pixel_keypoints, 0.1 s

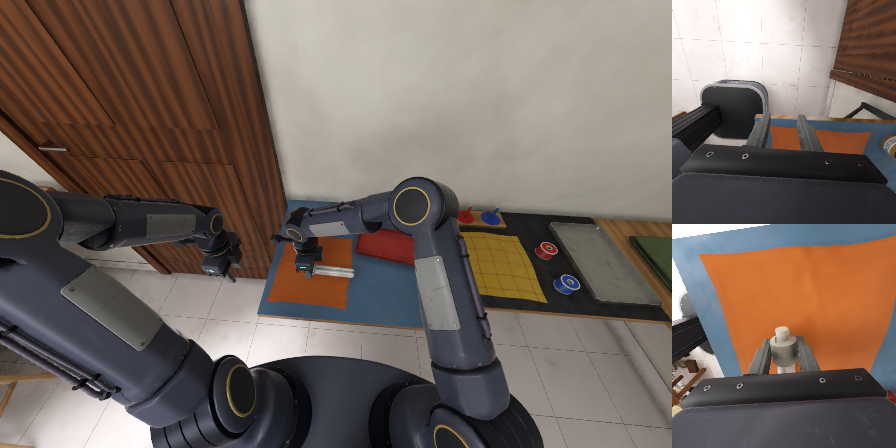R -84 146 788, 0 65 76, 10 -76 64, 34. L -292 138 701, 0 64 76, 12 -76 64, 38. Base. Camera 746, 0 -64 -77

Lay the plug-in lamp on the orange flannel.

R455532513459572516462555508 L383535500 B500500500
